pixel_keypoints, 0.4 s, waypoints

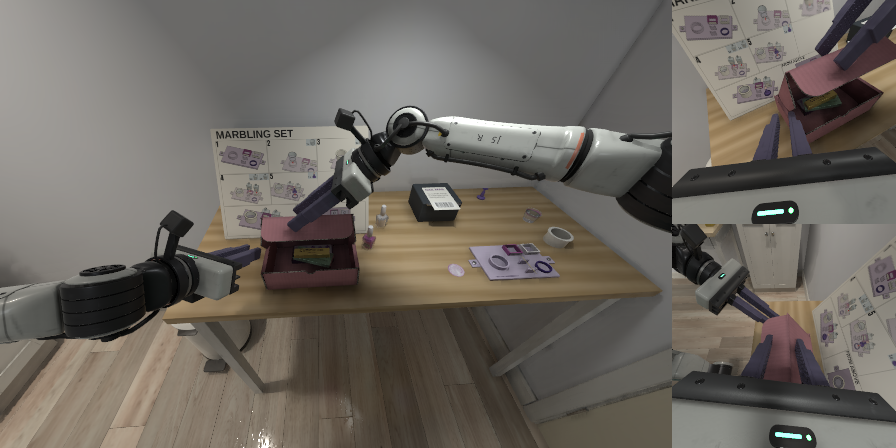R -77 -14 477, -75 51 42, 6 -58 81, 42. L -186 61 500, 24 -8 97, 95 21 -22, 17. Base. Head -4 42. Camera 488, 0 -74 -67

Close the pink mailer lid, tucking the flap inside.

R506452489460512509464486492 L355531557414531519406523528 B500500500 E499500
